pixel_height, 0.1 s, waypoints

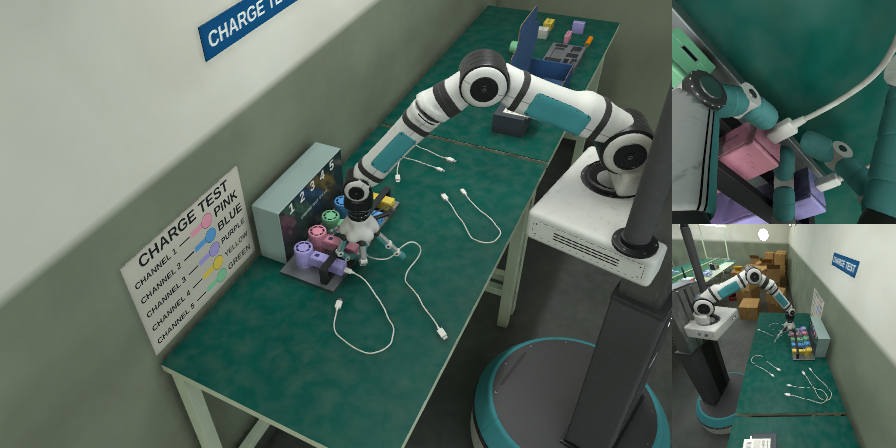R -16 1181 1231, -2 100 1, -47 0 -88, 27, tips 0 -21 133, 111 -36 131, 12 18 133, -12 17 133, -112 -36 130. Base. Camera 1218, -5 65 76, 100 7 0

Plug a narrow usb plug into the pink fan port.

R360254038500500500486t500499500i501499499m500500499r503490494l499500499 B500500500
